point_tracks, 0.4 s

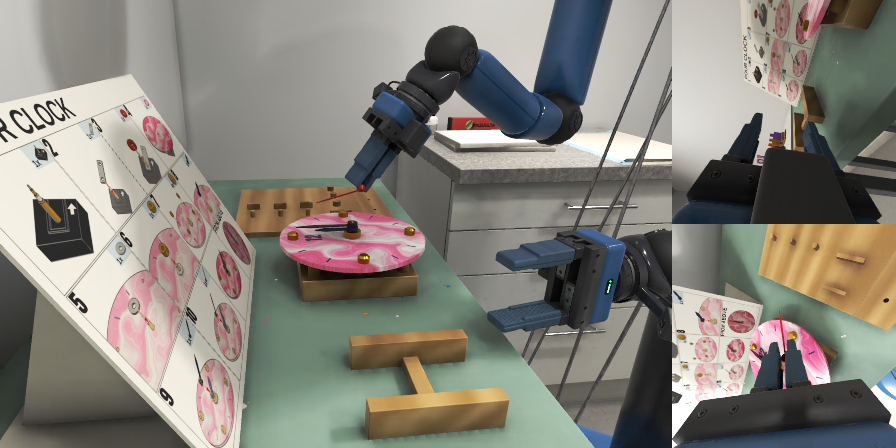R 36 -68 712, -59 80 13, 60 32 74, 11. L 179 69 488, -94 11 -31, -1 93 36, 60. Base. Camera 1157, 1 -93 -36
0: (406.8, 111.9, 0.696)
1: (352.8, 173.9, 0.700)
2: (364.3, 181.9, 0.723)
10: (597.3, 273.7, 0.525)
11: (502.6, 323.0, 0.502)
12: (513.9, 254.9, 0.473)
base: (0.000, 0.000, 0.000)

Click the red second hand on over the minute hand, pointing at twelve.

0: (415.3, 120.4, 0.653)
1: (357.0, 185.4, 0.663)
2: (358.2, 185.1, 0.682)
10: (597.3, 273.6, 0.525)
11: (502.6, 322.9, 0.502)
12: (513.9, 254.8, 0.473)
